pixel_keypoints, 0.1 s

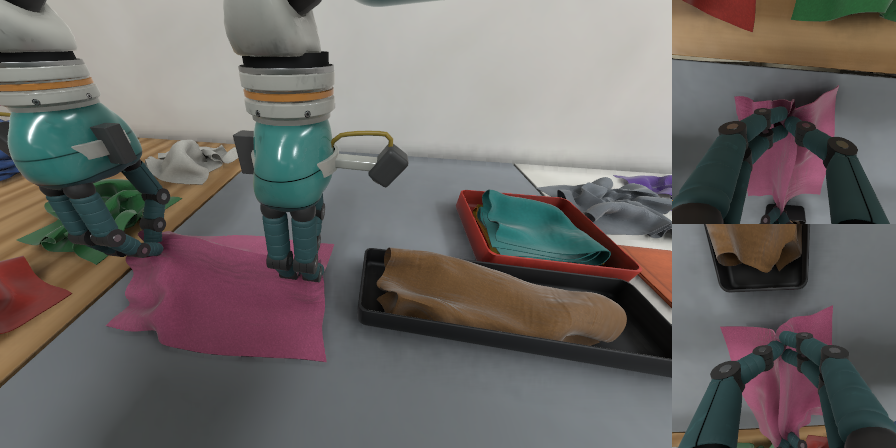R -31 41 256, 0 80 60, -17 59 -79, 0, tips 0 -9 145, 12 3 146, -12 4 147. L -223 21 281, 0 80 60, 15 -59 79, 0, tips 0 10 145, 12 -4 147, -12 -2 147. Base. Head 12 38. Camera 249, 0 -79 -62

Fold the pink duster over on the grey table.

R457367447472535463467555461t500514493i500490495m500488495 L231349450311505473293525458t500485493i500512494m500512494
